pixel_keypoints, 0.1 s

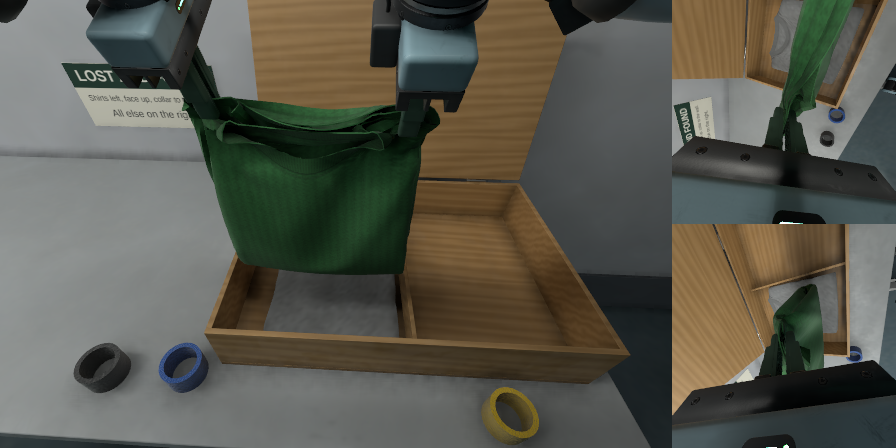R 77 -110 326, 5 37 93, -8 93 -37, 7. L -141 -133 342, 4 38 92, -8 92 -38, 5. Base. Head 6 43. Camera 599, 0 -73 -68

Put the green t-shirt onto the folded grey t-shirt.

R600167499571330497572356502 L305144499369329502374307497 B501489502 E500501
